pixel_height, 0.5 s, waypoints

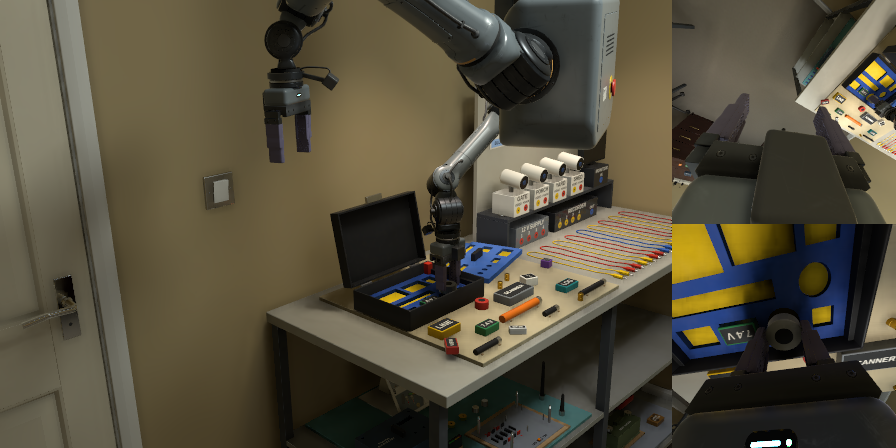R 275 729 1784, 0 100 0, 75 0 67, 45. L -99 258 1334, 0 100 0, 44 0 90, 94. Base. Camera 803, -1 29 96, 100 4 0

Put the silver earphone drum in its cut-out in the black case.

R447285065500500500491 L290150545 B500500500
